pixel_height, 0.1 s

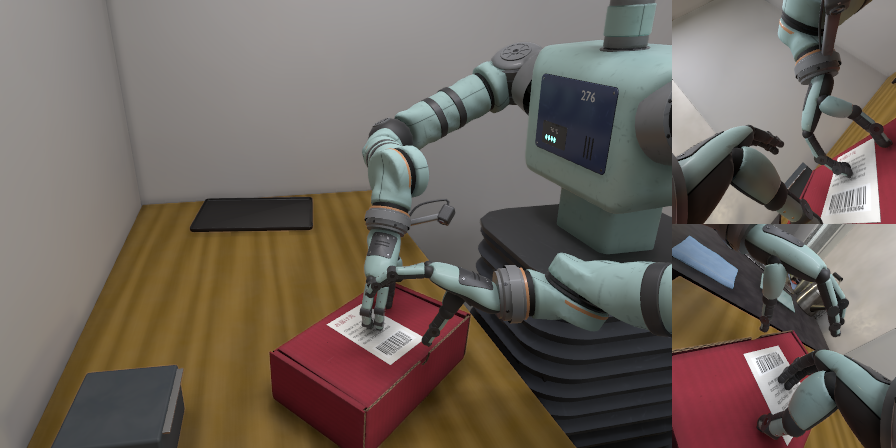R 66 390 571, 0 100 0, -38 0 -93, 43, tips 13 10 105, 18 65 105, 4 66 105. L 82 340 496, -70 71 9, 70 71 -9, 81, tips 13 11 103, 18 -89 104, 3 -89 105. Base. Camera 481, 0 40 91, 100 0 0

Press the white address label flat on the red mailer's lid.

R374305099500500500498t499502500i500500500m500499501 L400307169t500500500i500500500m500500500 B500500500
